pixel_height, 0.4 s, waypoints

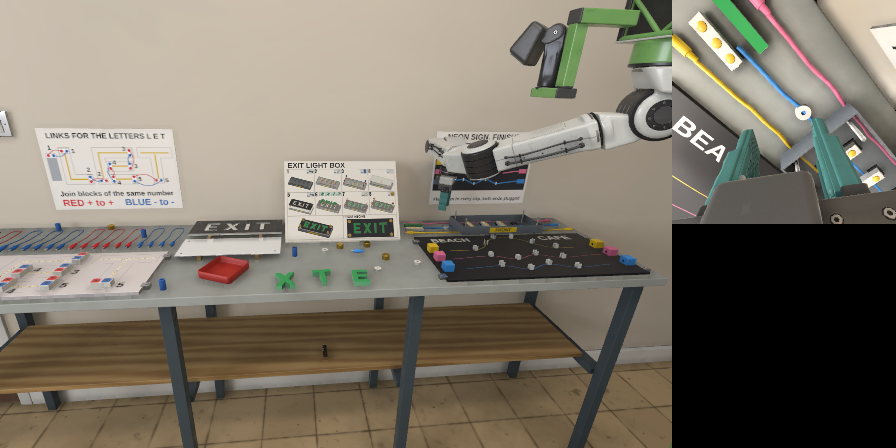R 429 432 1350, -2 100 4, 44 -3 90, 50. Base. Camera 537, 1 36 93, 100 -2 0

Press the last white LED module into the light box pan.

R416205103502453502500 B500500500
